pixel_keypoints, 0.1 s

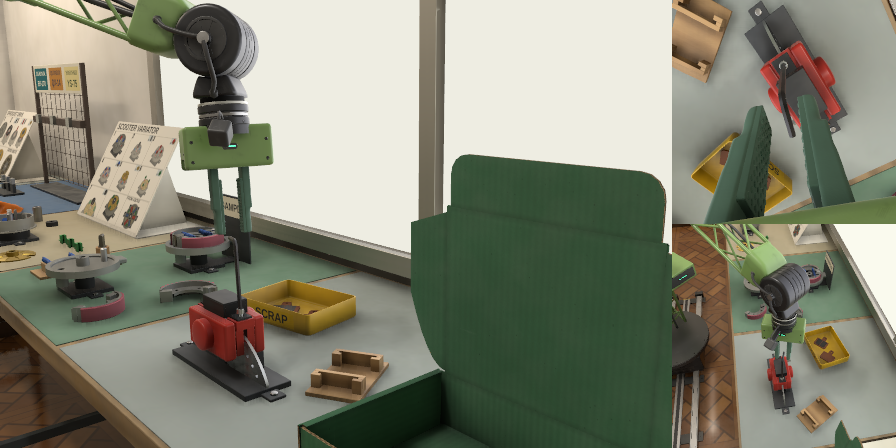R -132 14 897, 7 99 8, -94 10 -33, 22. Base. Camera 395, -2 -98 -21

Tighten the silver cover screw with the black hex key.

R391400499412537503384541504 B500500500
